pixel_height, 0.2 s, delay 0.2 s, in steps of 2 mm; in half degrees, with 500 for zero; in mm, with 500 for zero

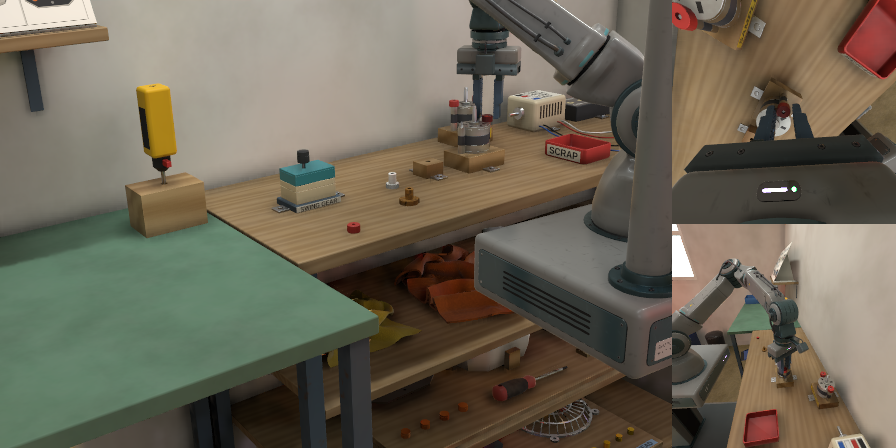R 272 354 1508, 0 100 -1, 93 0 -36, 24. Camera 1252, -2 35 94, 100 4 0

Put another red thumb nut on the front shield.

R484088472500489500509
